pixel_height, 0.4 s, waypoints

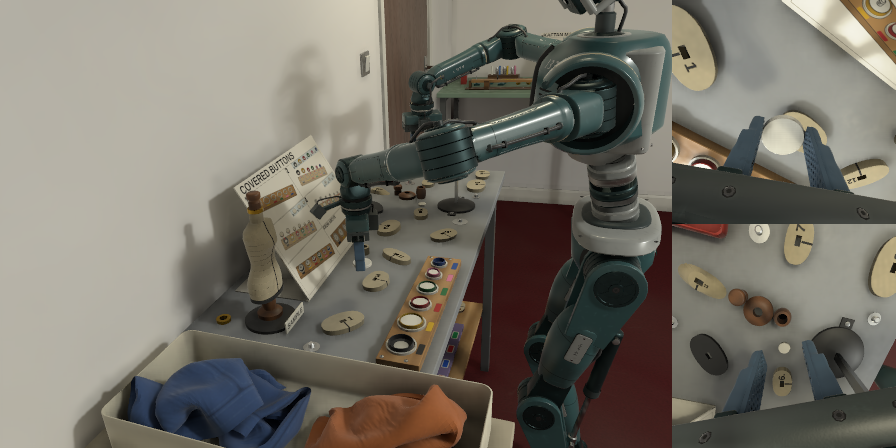R 224 505 1644, -1 100 7, 100 0 9, 38. L 10 578 1102, 0 100 1, 1 -1 100, 41. Base. Camera 661, -3 40 91, 100 8 0

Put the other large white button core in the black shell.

R420168110505550500500 L376285082499473500490
